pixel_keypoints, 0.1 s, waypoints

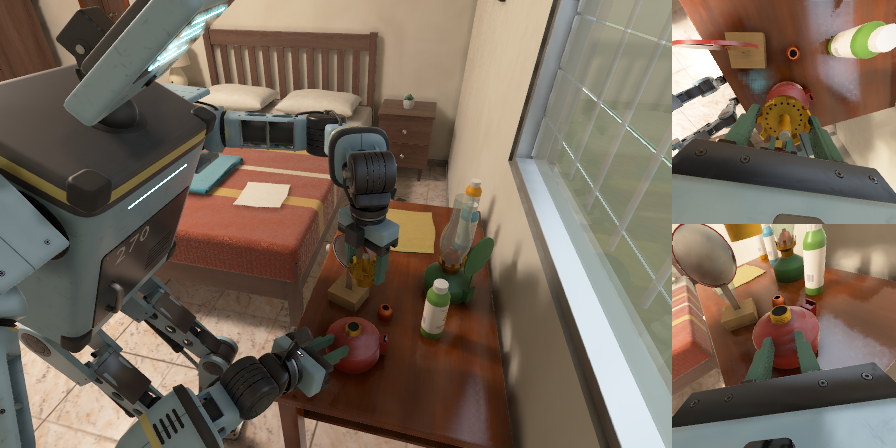R -1 243 743, 65 -6 76, 72 39 -58, 30. L 57 88 739, -1 84 55, 68 41 -61, 66. Base. Camera 683, 0 -83 -56

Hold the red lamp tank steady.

R455714505489672508508696504 L520537490534623499503598481 B499500500
